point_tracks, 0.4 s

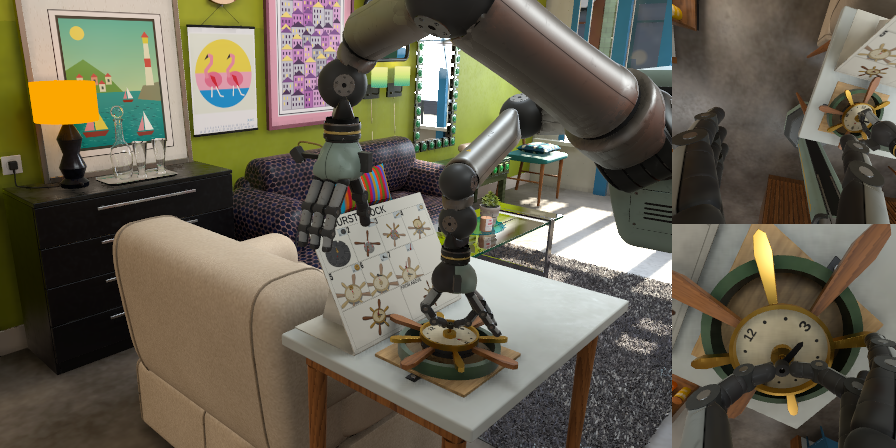R 244 218 1248, -1 96 26, 100 3 -7, 13, tips 0 -18 129, 23 91 137, 0 13 130, -23 92 138. L 9 7 977, -1 96 29, 56 -23 79, 126, tips 0 76 145, 23 -74 147, 0 -74 147, -23 -74 147. Base. Camera 640, 1 -96 -29
0: (453.4, 272.5, 1.216)
1: (442.2, 325.7, 1.249)
2: (457.8, 326.2, 1.247)
3: (0.000, -0.018, 0.129)
4: (0.023, 0.091, 0.137)
5: (0.000, 0.013, 0.130)
6: (-0.023, 0.092, 0.138)
10: (341.0, 155.4, 0.943)
11: (363.5, 217.2, 1.035)
12: (314.4, 238.4, 0.919)
13: (0.000, 0.076, 0.145)
14: (0.023, -0.074, 0.147)
15: (0.000, -0.074, 0.147)
16: (-0.023, -0.074, 0.147)
base: (0.000, 0.000, 0.000)

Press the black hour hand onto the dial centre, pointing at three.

0: (453.3, 276.4, 1.219)
1: (445.2, 329.4, 1.251)
2: (454.7, 329.8, 1.250)
3: (0.000, -0.016, 0.128)
5: (0.000, 0.009, 0.129)
6: (-0.023, 0.096, 0.134)
10: (341.1, 155.4, 0.943)
11: (363.6, 217.2, 1.035)
12: (314.5, 238.3, 0.919)
